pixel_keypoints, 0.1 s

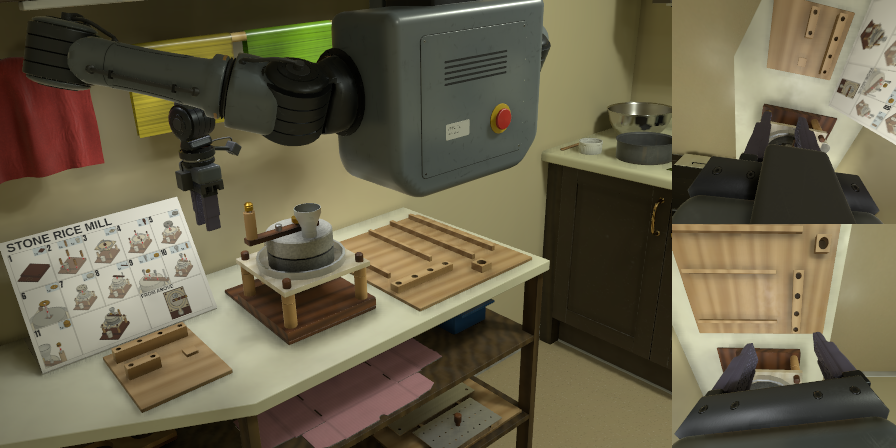R 170 -103 1573, 7 92 38, 73 21 -65, 78. L -260 -6 1282, 7 92 37, -59 -26 76, 36. Base. Camera 776, -6 -93 -37

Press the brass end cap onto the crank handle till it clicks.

R565367500551432500583442500 L362416498365495498377505498 B500500500
